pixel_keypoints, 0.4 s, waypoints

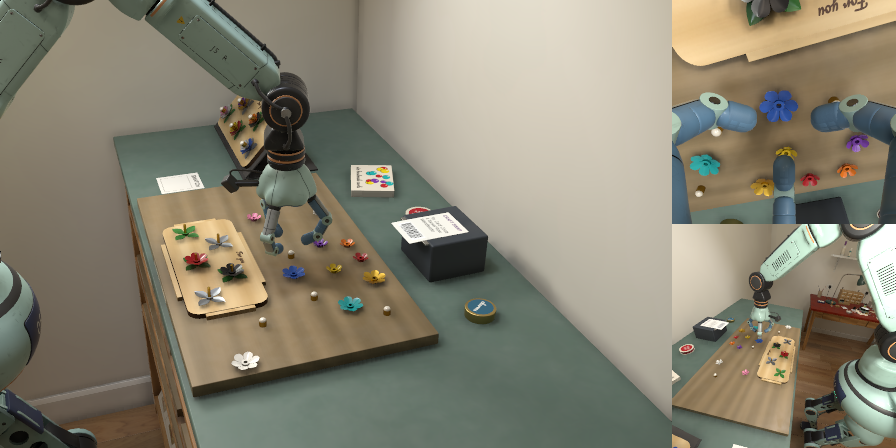R -81 33 1325, -2 87 50, 43 -44 79, 44, tips 0 -30 132, 26 15 133, -26 15 133. Base. Camera 761, 1 -87 -49

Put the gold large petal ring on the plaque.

R537452497522560498547535496t500500500i500500500m500500500
